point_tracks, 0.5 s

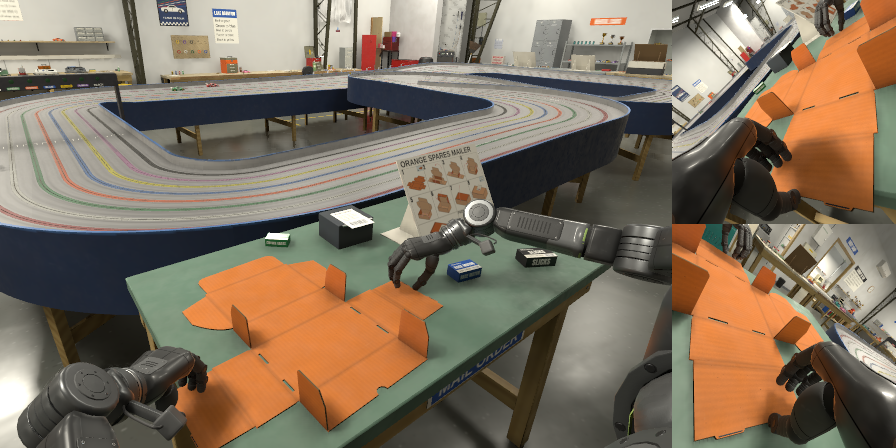R 163 138 932, -31 87 38, -95 -25 -20, 33, tips 11 21 125, 21 69 125, 4 69 126, -12 70 122, -28 72 109. L -228 273 630, 7 74 67, -25 66 -71, 34, tips 12 -20 125, 21 -69 126, 4 -69 125, -12 -70 122, -28 -72 109. Base. Camera 534, 1 -91 -42
0: (426.1, 238.0, 0.887)
1: (416.0, 285.1, 0.937)
2: (395.1, 280.1, 0.927)
3: (0.011, 0.021, 0.125)
4: (0.021, 0.069, 0.125)
5: (0.004, 0.069, 0.126)
6: (-0.012, 0.070, 0.122)
7: (-0.028, 0.072, 0.109)
10: (161.5, 358.2, 0.550)
11: (179.7, 415.1, 0.611)
12: (197.3, 381.7, 0.649)
13: (0.012, -0.020, 0.125)
14: (0.021, -0.069, 0.126)
15: (0.004, -0.069, 0.125)
16: (-0.012, -0.070, 0.122)
17: (-0.028, -0.072, 0.109)
base: (0.000, 0.000, 0.000)

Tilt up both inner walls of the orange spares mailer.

0: (424.8, 234.7, 0.880)
1: (412.1, 281.8, 0.929)
2: (395.9, 277.9, 0.920)
3: (0.019, 0.027, 0.123)
10: (163.2, 350.8, 0.548)
11: (184.1, 403.9, 0.615)
12: (197.0, 379.5, 0.643)
13: (0.017, -0.028, 0.124)
17: (-0.027, -0.072, 0.109)
